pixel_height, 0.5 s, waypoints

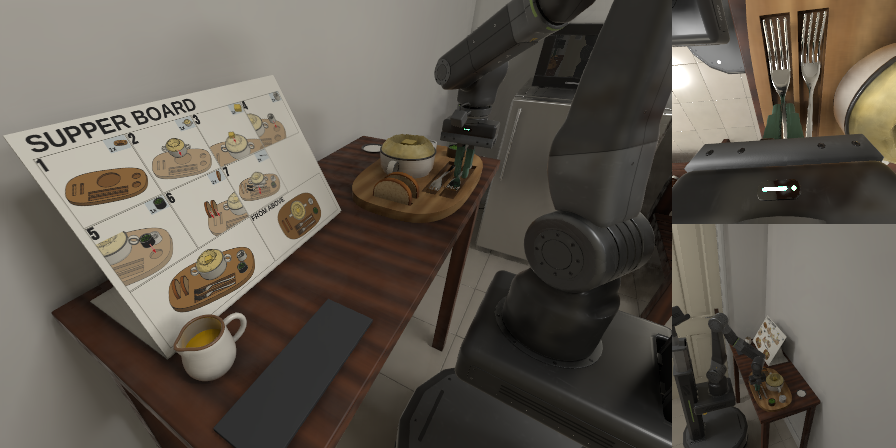R 290 325 724, 0 100 0, -84 0 55, 7. Base. Camera 365, -1 54 84, 100 2 0

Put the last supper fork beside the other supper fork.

R460175030500500500493 B500500500
